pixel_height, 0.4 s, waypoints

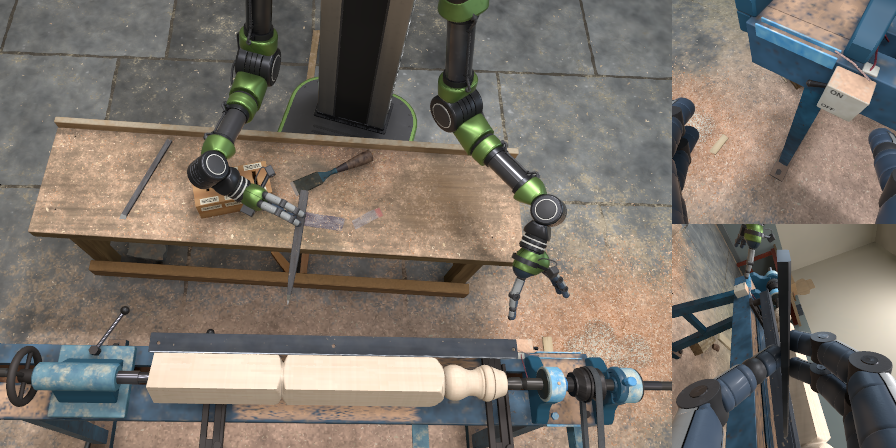R -34 1162 486, 89 -3 -46, -13 -97 -19, 0, tips 0 -8 145, 12 9 146, -12 8 145. L 561 1272 320, 31 65 -69, -91 0 -41, 126, tips 0 75 145, 12 -74 147, -12 -74 147. Base. Camera 1422, 4 92 38, 100 -5 0

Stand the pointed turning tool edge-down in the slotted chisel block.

R324204281545526473501t500525486i500477487m500480489 L489280222504520501500t500500501i500501501m500500500 B500500500
